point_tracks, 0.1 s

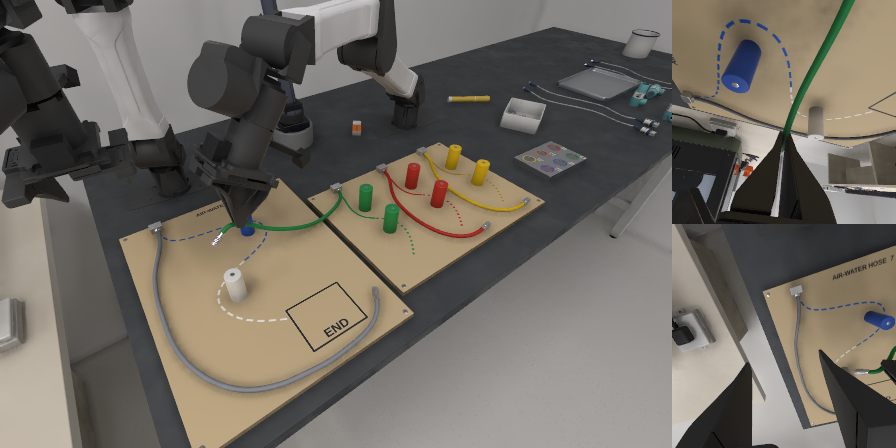R -327 -53 479, 0 71 70, 87 -34 34, 75. L -144 -6 531, -43 86 26, 69 50 -53, 6. Camera 1251, 0 -73 -68
0: (43.7, 99.7, 0.394)
1: (55.3, 194.9, 0.462)
2: (132.6, 173.7, 0.495)
10: (270.5, 145.9, 0.500)
11: (244.5, 223.1, 0.524)
12: (235.3, 214.6, 0.538)

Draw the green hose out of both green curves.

0: (44.0, 99.6, 0.395)
1: (55.3, 194.7, 0.463)
2: (132.6, 173.7, 0.495)
10: (266.5, 171.5, 0.520)
11: (242.1, 243.8, 0.548)
12: (234.4, 236.0, 0.560)
